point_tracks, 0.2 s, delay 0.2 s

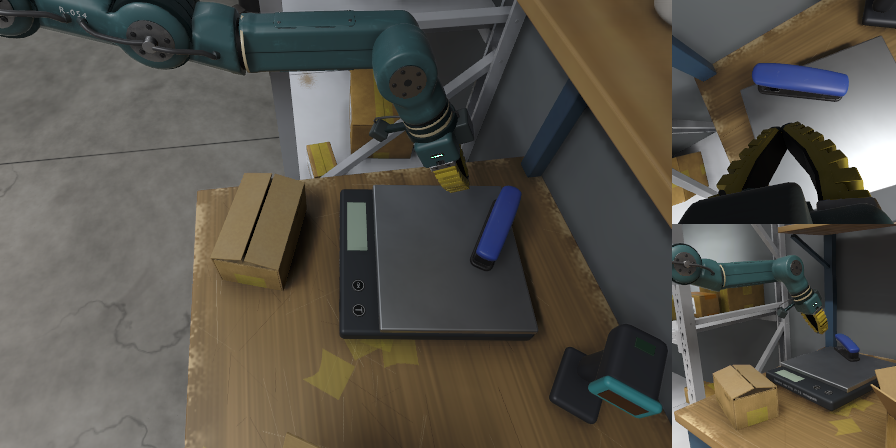R 195 -67 663, 49 52 70, -11 83 -54, 0. Base. Camera 1519, 1 -54 -84
0: (433.6, 129.1, 0.579)
1: (458.1, 175.6, 0.668)
2: (458.7, 185.5, 0.657)
base: (0.000, 0.000, 0.000)

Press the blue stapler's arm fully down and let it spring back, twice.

0: (433.5, 129.1, 0.579)
1: (457.9, 175.6, 0.668)
2: (458.5, 185.7, 0.657)
base: (0.084, 0.000, 0.001)
